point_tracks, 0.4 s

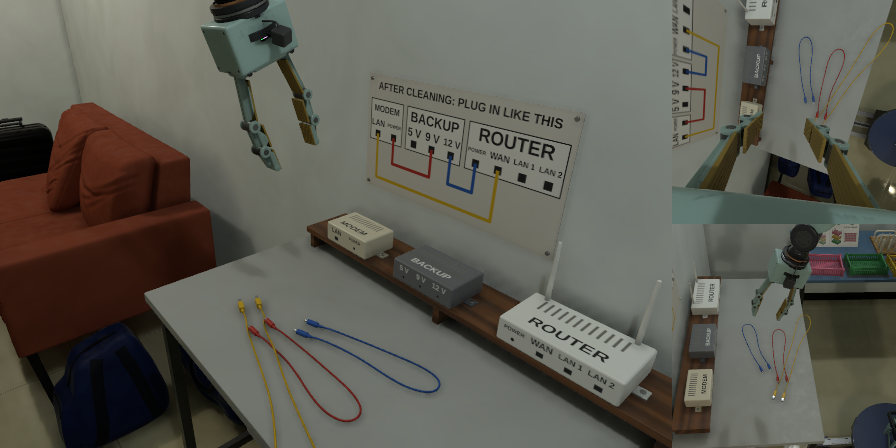R -85 -146 906, 26 77 59, -71 56 -43, 82. Base. Camera 672, 1 -90 -44
0: (267.0, 83.0, 0.836)
1: (309.3, 130.4, 0.928)
2: (267.7, 158.0, 0.884)
base: (0.000, 0.000, 0.000)

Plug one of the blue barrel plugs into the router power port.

0: (260.8, 95.8, 0.842)
1: (299.3, 143.0, 0.925)
2: (284.8, 159.9, 0.900)
